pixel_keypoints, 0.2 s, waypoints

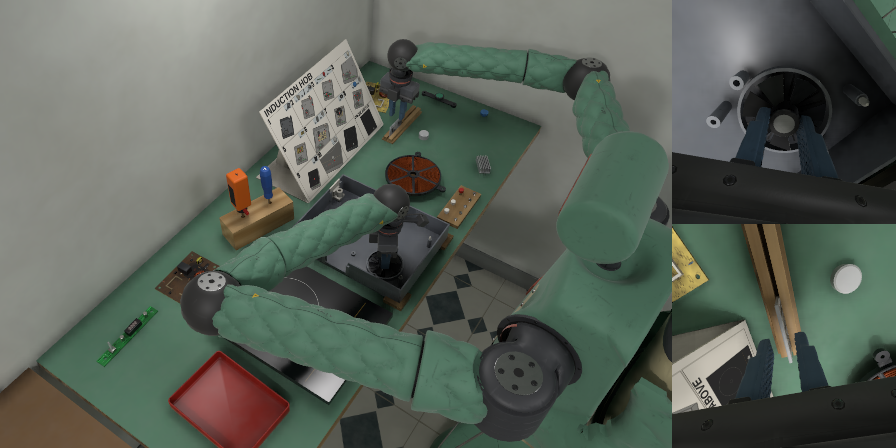R 189 -343 1916, 0 66 75, 83 42 -36, 23. L 127 89 1589, 0 67 75, -6 74 -66, 29. Base. Camera 1289, 0 -66 -75

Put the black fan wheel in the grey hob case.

R563287500554331500566339500 L551507503548561505548543501 B500500500
